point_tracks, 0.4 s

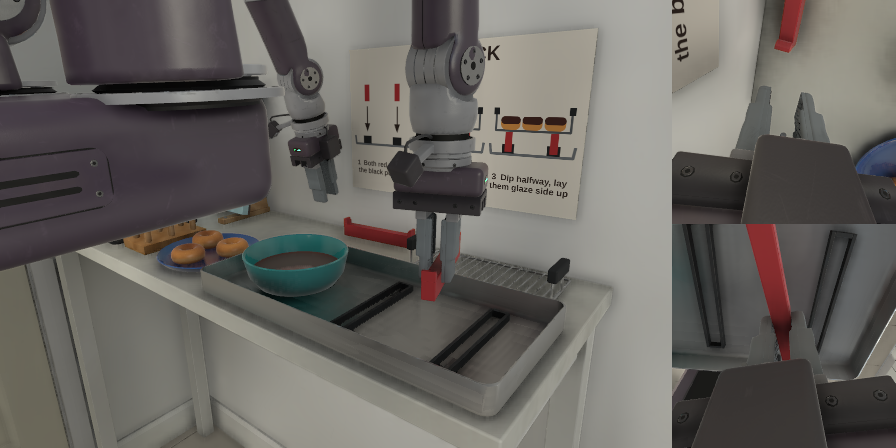R 118 51 553, 3 96 29, 91 10 -40, 15. L -21 -63 929, 19 86 47, -59 48 -65, 25. Base. Camera 298, -4 -96 -29
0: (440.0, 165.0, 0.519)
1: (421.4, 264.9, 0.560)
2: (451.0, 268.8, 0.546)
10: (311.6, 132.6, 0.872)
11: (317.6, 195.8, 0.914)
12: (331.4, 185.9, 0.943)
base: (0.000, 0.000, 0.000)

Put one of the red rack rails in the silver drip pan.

0: (462.8, 191.0, 0.470)
1: (448.9, 298.4, 0.510)
2: (466.4, 303.3, 0.498)
10: (311.6, 132.6, 0.872)
11: (317.5, 195.8, 0.914)
12: (331.3, 185.8, 0.943)
